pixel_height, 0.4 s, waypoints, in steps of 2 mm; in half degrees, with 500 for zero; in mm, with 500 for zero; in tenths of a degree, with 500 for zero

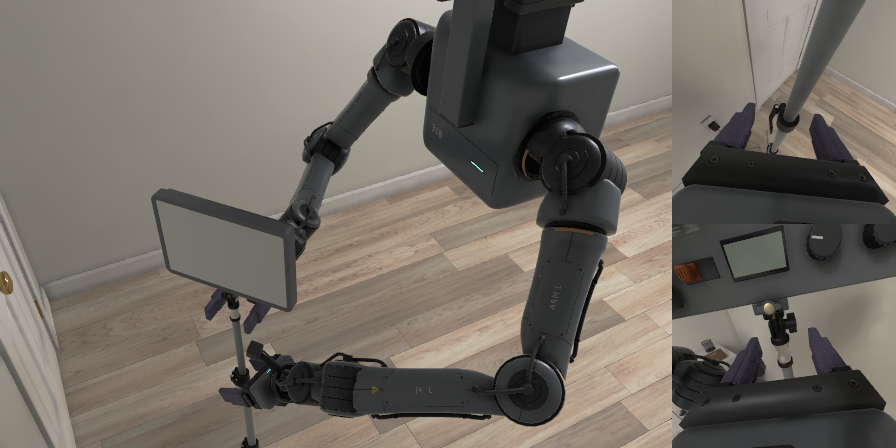R -174 832 741, -39 0 -92, -92 0 39, 66. L -170 1021 751, -67 57 47, 57 0 82, 77. Base. Camera 2038, 1 64 77, 100 -1 0

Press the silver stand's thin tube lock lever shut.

R249290602500500500528 L263380528500500500517 B500500500
